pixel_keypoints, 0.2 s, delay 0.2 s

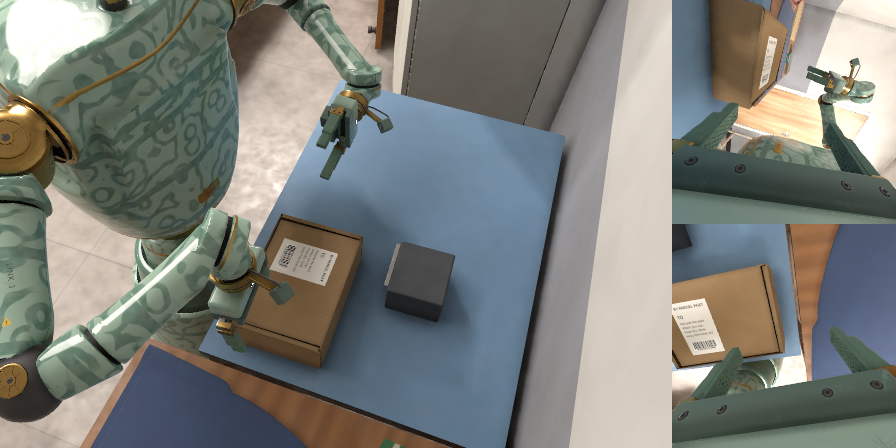R -137 144 948, 8 58 81, -27 79 -54, 110. L -22 -133 1178, -39 84 -38, -3 -43 -90, 110. Base. Camera 1063, 0 -56 -83

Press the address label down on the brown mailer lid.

R357617447395617454367731449 L520306488493354496500400499 B500500500
